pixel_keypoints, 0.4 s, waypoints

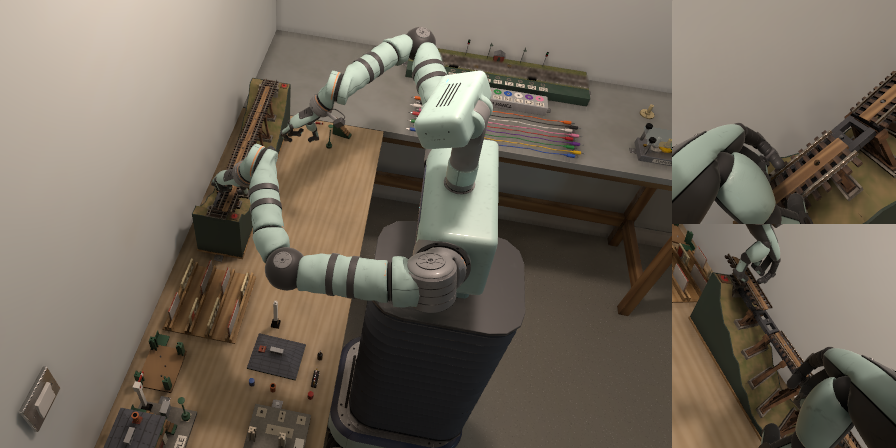R -100 -227 1701, -7 64 76, -99 2 -11, 27, tips 13 12 90, 13 67 91, 6 37 62. L -274 -81 1609, -3 51 86, 98 18 -7, 20, tips 14 -16 91, 14 -60 92, 5 -38 53. Base. Camera 1394, 7 -64 -76

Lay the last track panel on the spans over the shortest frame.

R464326500471377500457377500t500500500i500500501m500500500 L384398526395439526386436525t501485494i503516492m500501500 B500500500
